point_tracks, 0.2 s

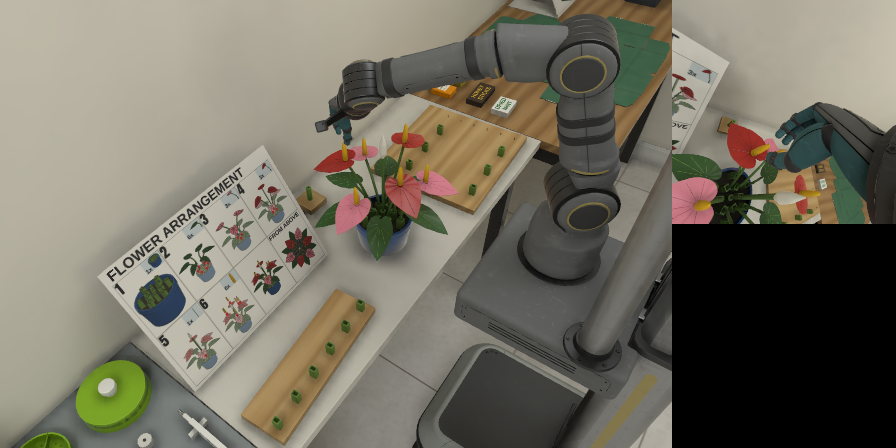R 16 -176 1058, 10 61 78, -33 -72 61, 22, tips 13 22 104, 18 57 106, 3 57 106. Base. Camera 980, -7 -67 -74
0: (336.9, 83.6, 0.964)
1: (346.6, 140.2, 1.045)
2: (339.3, 126.8, 1.071)
3: (0.013, 0.022, 0.104)
4: (0.018, 0.057, 0.106)
5: (0.003, 0.057, 0.106)
base: (0.000, 0.000, 0.000)

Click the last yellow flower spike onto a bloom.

0: (348.0, 66.7, 0.913)
1: (362.9, 127.1, 0.992)
2: (352.5, 114.8, 1.019)
4: (0.018, 0.057, 0.105)
